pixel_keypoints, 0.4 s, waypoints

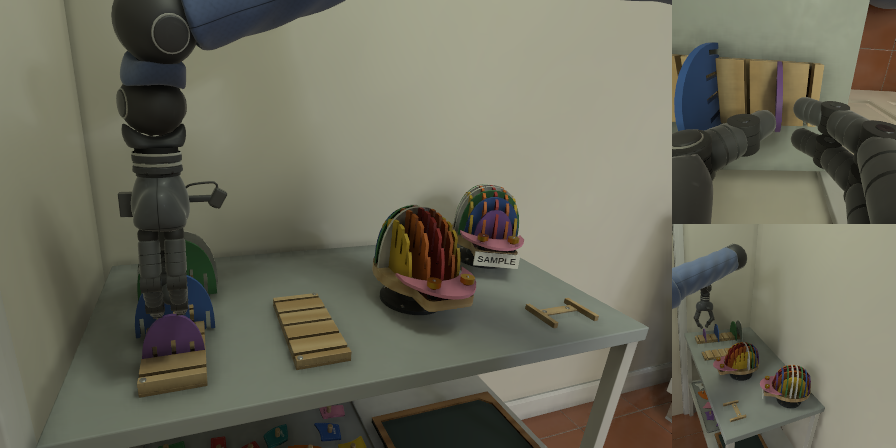R -238 104 580, -4 96 28, 32 27 -91, 14, tips 0 -19 177, 15 18 178, -15 18 178. Camera 1216, 5 -95 -32

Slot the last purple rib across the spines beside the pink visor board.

R330513522336622517336637525t500501500i500500500m500500500
